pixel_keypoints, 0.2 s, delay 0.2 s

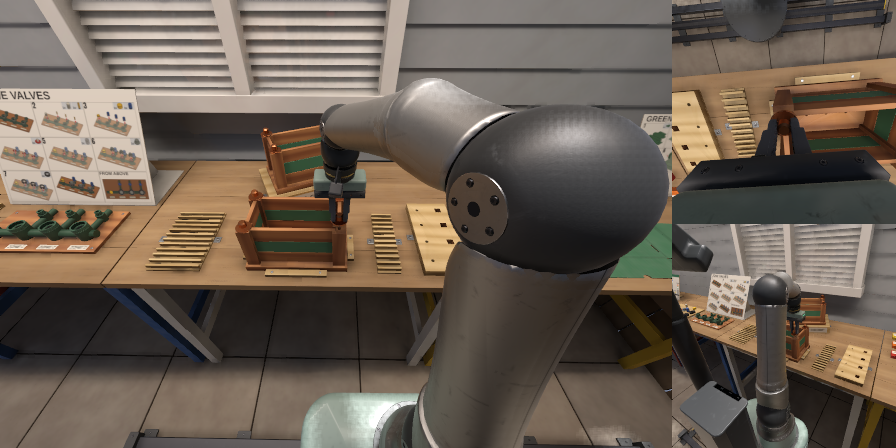R 8 -21 617, 0 71 71, -100 -1 1, 19. Base. Camera 1446, 0 -71 -71

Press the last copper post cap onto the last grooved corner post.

R503432516507491514499491514 B500500500
